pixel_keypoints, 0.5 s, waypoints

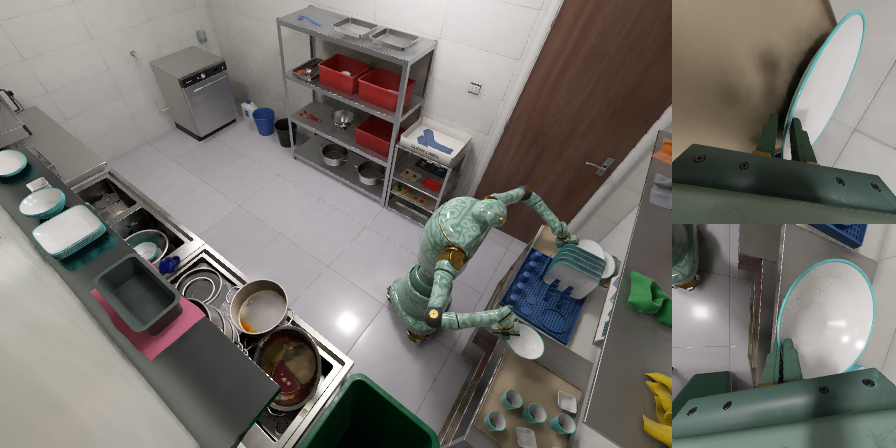R 804 532 1537, 39 65 66, 88 -4 -48, 2. L 1469 174 2019, 63 71 31, 61 -22 -76, 18. Base. Camera 2499, 1 -65 -76

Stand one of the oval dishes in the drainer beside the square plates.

R667650500668666498670667502 L727519497737539500733539493 B500500500
